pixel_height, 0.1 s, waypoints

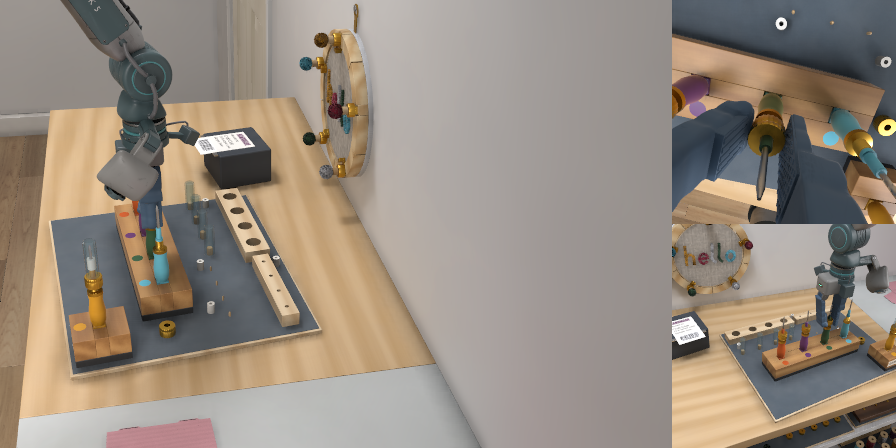R -265 689 1173, 0 100 -1, 29 0 -96, 23. Base. Camera 822, 2 51 86, 100 -4 0

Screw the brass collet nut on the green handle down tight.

R148218133500531500477 B500500500
